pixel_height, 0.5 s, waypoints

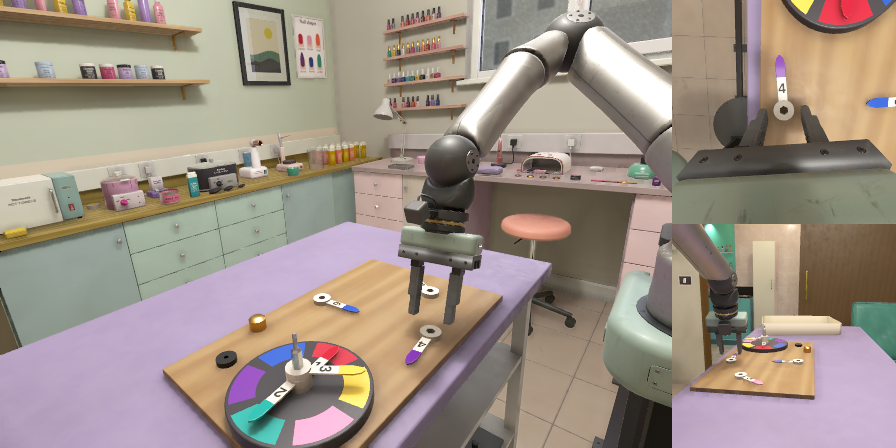R 124 297 488, -18 95 -25, -81 0 58, 44. Camera 351, -2 30 95, 100 6 0

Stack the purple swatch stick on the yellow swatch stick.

R432316043500500499500
